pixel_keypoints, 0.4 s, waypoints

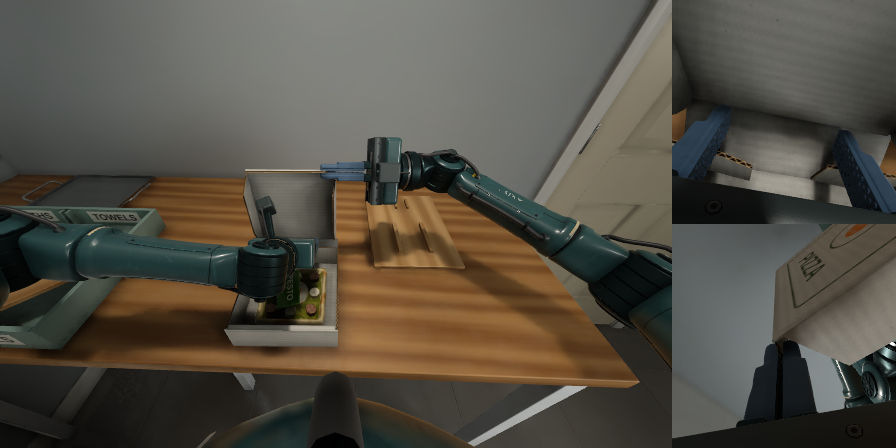R -15 -90 424, -99 2 -12, -1 96 27, 2. L -92 41 537, 2 -10 100, 100 2 -2, 81. Base. Head 0 40. Camera 1330, 0 -77 -64

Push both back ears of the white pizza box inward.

R557420502490411500490427497 L444541478483525483433523484 B500500500
